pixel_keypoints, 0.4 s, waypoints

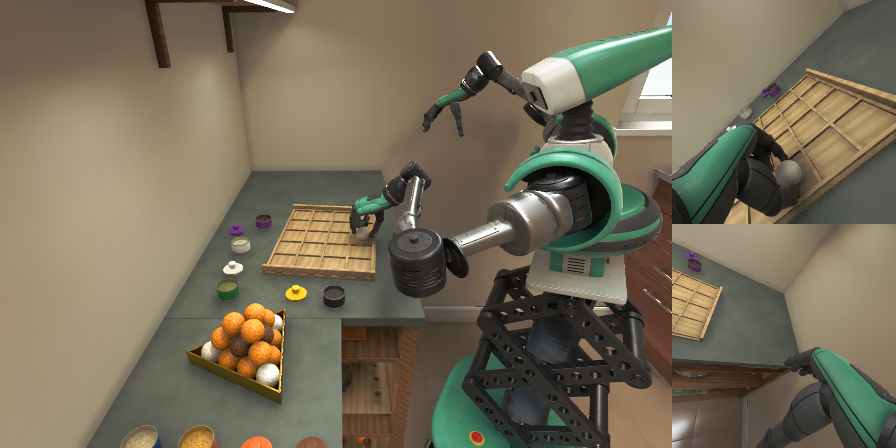R 344 -301 1172, 1 88 47, -84 -25 48, 96, tips 15 -12 123, 21 106 124, 4 106 125, -13 107 122, -28 104 102. L 75 21 1029, -13 86 50, 97 22 -13, 20, tips 15 -21 124, 15 -70 125, 7 -43 69, -10 -41 61, -22 -40 55. Camera 544, -1 -88 -47

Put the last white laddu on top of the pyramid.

R610301500 L534432480530492482522489480t500496499i500505499m500500500r500500500l500500500
